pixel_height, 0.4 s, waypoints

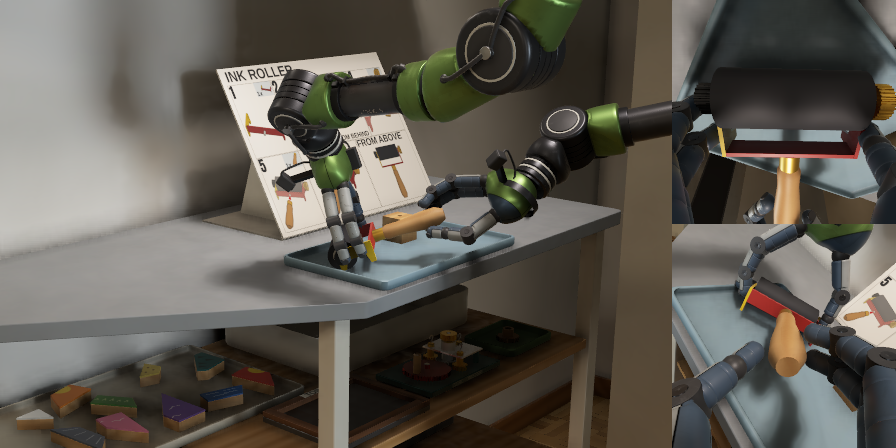R 148 397 1607, -94 34 7, -13 -55 82, 31, tips 0 -25 145, 12 24 147, -12 23 147. L 34 430 1612, 33 95 -1, 14 -3 99, 109, tips 0 67 146, 12 -66 147, -12 -53 147. Base. Camera 473, 0 25 97, 100 -1 0

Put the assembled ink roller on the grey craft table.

R433217076606462491499t500500500i500500500m500500500 L356236044501500500486t500474504i500519503m500522499 B500500500
